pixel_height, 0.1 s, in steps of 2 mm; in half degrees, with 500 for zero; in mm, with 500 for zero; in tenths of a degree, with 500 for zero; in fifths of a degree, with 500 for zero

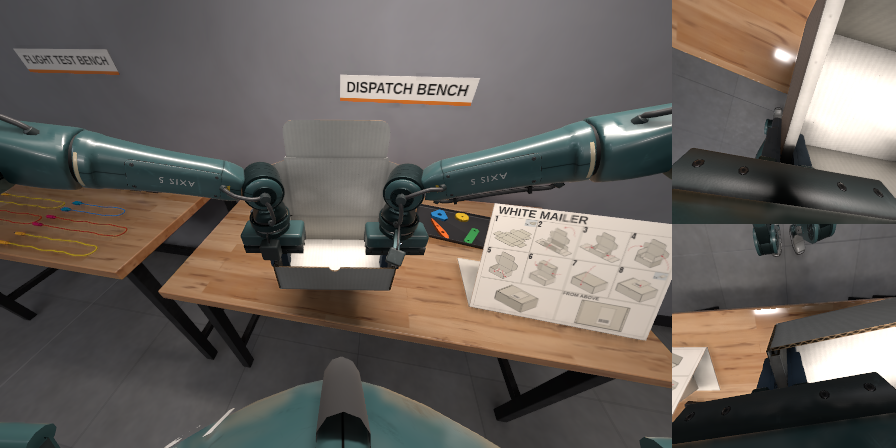R 113 395 311, 1 100 -1, -100 1 2, 9. L -117 393 316, 0 100 1, 100 0 -1, 9. Base. Head 1 40. Camera 1384, 0 64 77, 100 0 0

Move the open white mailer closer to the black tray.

R386270494500500499491 L282267496500500499495 B512469538 E500500
